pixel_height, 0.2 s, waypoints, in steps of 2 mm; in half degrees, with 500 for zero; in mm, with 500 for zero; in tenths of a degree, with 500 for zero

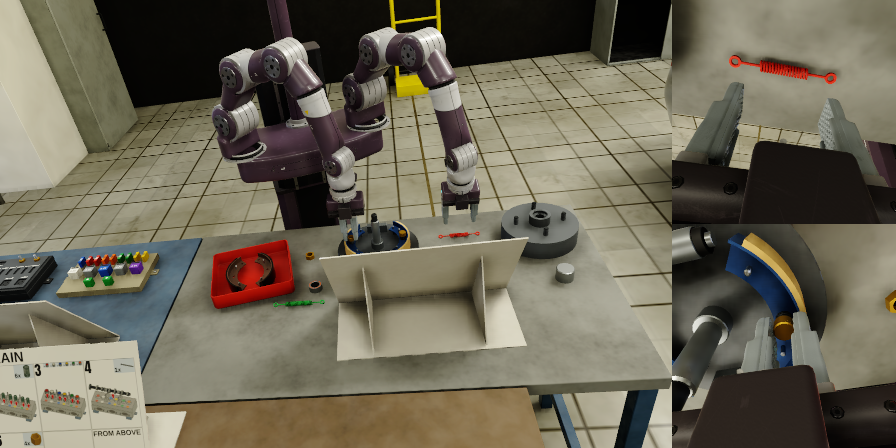R -80 816 1178, 0 100 -1, -100 0 7, 17. L 223 835 1227, 1 97 26, -100 -1 6, 65. Base. Camera 1773, -8 55 83, 99 15 0

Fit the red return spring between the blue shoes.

R350233479500500500483 L458217466 B500500500
